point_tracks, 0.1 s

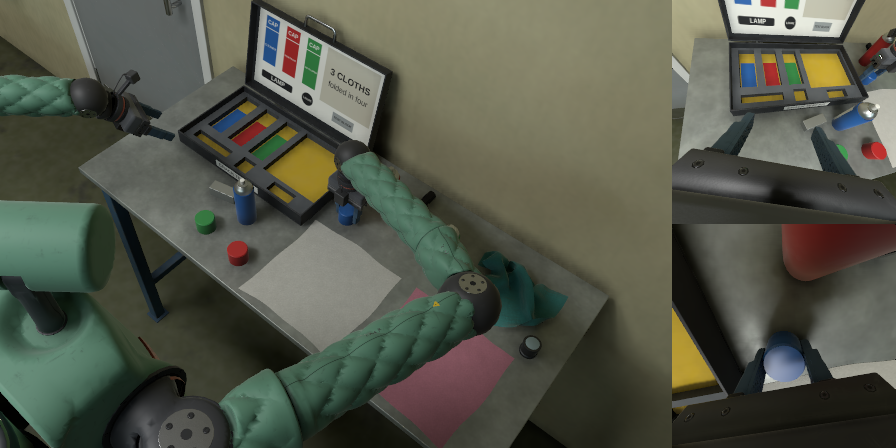R 32 -28 1660, -4 61 79, 76 53 -37, 46. L -433 -247 1572, 59 16 79, 50 69 -51, 80. Base. Camera 1317, 3 -61 -79
0: (349.7, 182.1, 1.565)
1: (337.6, 205.8, 1.672)
2: (356.8, 218.9, 1.648)
10: (120.1, 109.1, 1.477)
11: (168.7, 136.4, 1.546)
12: (154.2, 111.8, 1.598)
base: (0.000, 0.000, 0.000)

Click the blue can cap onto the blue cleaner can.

0: (350.2, 176.2, 1.547)
1: (338.8, 201.1, 1.654)
2: (356.4, 213.1, 1.631)
10: (120.1, 109.1, 1.477)
11: (168.6, 136.4, 1.546)
12: (154.2, 111.7, 1.598)
